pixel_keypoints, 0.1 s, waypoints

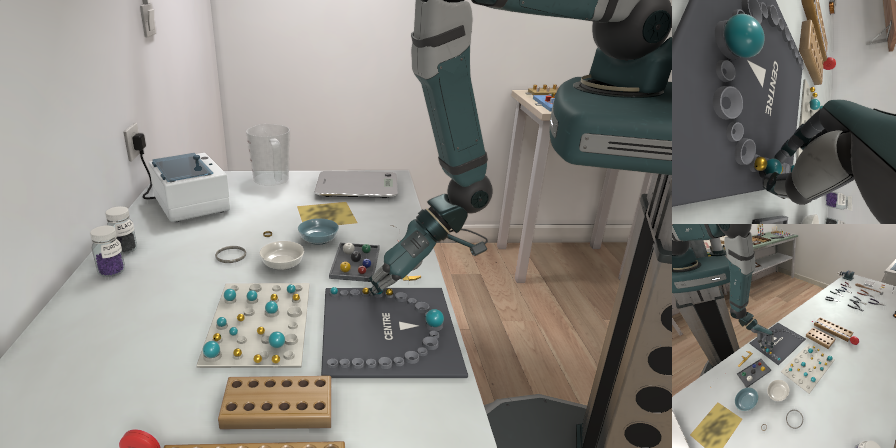R 80 114 992, -45 58 68, -61 36 -70, 6, tips 15 32 124, 16 63 125, 7 44 65. Camera 570, -1 -90 -44

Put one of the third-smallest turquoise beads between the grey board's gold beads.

R576538501545587498539595503t501504499i500496499m500500500
